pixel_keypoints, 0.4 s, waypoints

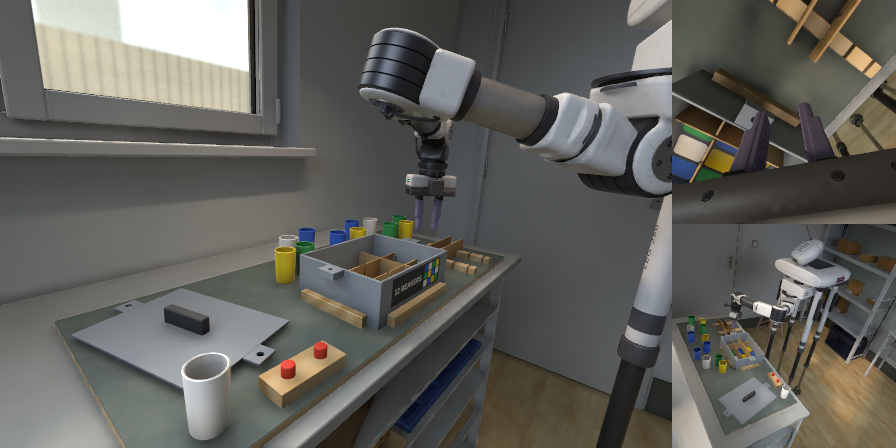R 226 0 829, -4 97 23, 100 2 9, 30. Base. Camera 315, 4 -97 -22

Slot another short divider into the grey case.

R609432556594498567614502542
